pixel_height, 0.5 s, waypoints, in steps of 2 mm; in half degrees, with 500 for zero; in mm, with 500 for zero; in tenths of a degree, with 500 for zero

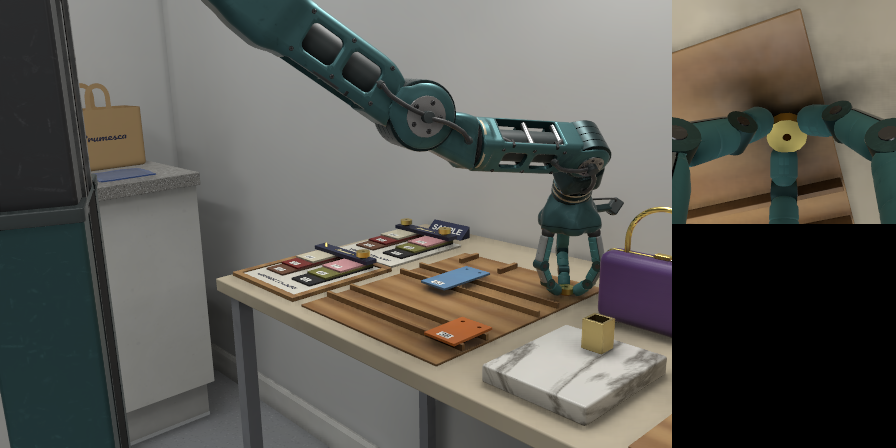R 359 372 1019, 0 100 0, -16 0 -99, 20, tips 0 -17 151, 16 9 152, -17 10 152. Base. Camera 1193, -1 24 97, 100 4 0

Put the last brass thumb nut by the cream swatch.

R532257429499496500486t500507497i490494495m511494495 B500500500
